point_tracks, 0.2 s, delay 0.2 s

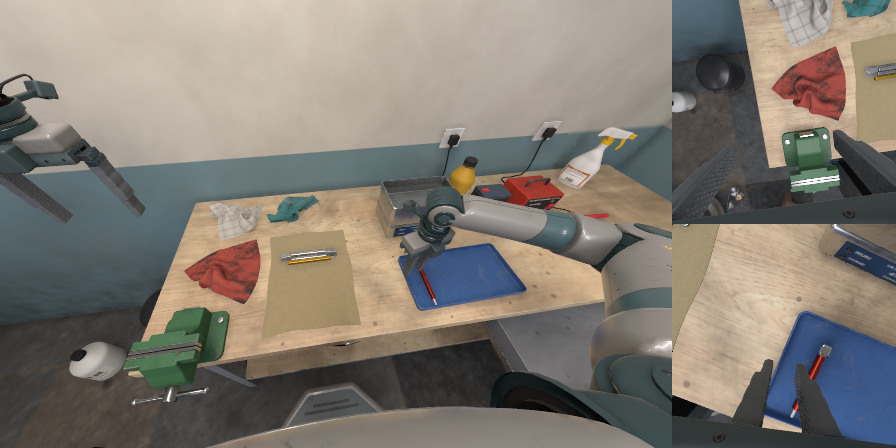R 235 134 683, 0 66 75, 92 -29 26, 29. L -473 -24 449, 0 67 75, 99 -11 9, 128. Base. Head -8 48. Camera 1580, 0 -67 -75
0: (423.8, 243.6, 0.593)
1: (405.2, 269.8, 0.676)
2: (418.6, 264.2, 0.689)
10: (40.2, 158.0, 0.360)
11: (138.5, 207.1, 0.456)
12: (58.3, 214.6, 0.443)
base: (0.000, 0.000, 0.000)
head: (-0.140, 0.839)

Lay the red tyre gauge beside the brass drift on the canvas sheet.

0: (438.2, 246.4, 0.591)
1: (416.6, 271.4, 0.676)
2: (432.1, 267.5, 0.685)
